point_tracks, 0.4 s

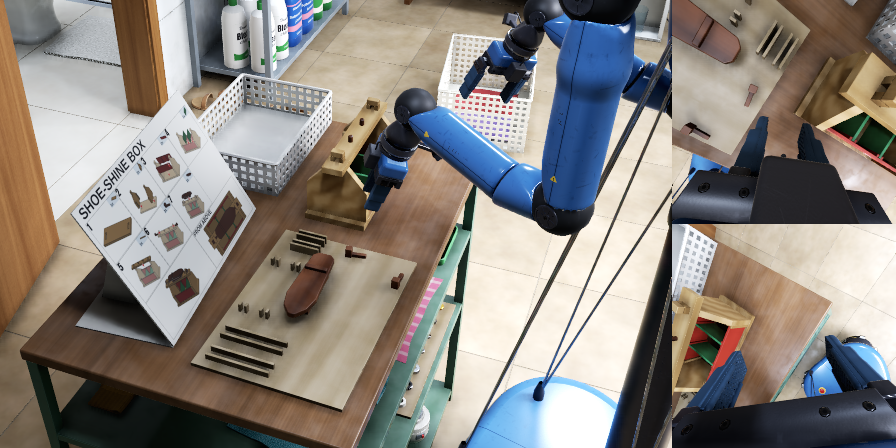R 316 -276 1910, -38 59 71, 89 3 45, 94. L 70 -54 1753, -31 66 68, -2 -72 69, 38. Base. Camera 1152, 1 -79 -61
0: (514.5, 50.4, 1.825)
1: (462.5, 89.2, 1.885)
2: (507.0, 94.6, 1.936)
10: (393.5, 150.3, 1.671)
11: (370.6, 184.4, 1.773)
12: (372.0, 205.6, 1.733)
base: (0.000, 0.000, 0.000)

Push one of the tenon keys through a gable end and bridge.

0: (514.4, 50.4, 1.825)
1: (462.4, 89.3, 1.885)
2: (506.9, 94.6, 1.936)
10: (372.7, 181.8, 1.676)
11: (349.0, 214.9, 1.775)
12: (343.0, 233.6, 1.731)
